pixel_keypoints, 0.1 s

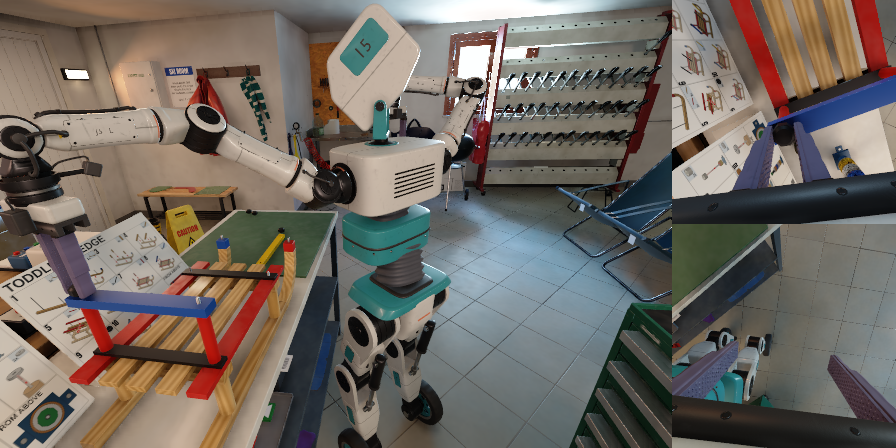R 231 -322 1299, 4 92 40, 80 -27 53, 128. L -457 112 543, 4 92 40, 93 11 -36, 29. Base. Camera 602, -4 -92 -40

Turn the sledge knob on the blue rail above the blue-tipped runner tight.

L216500499255597494233587504 B500500500
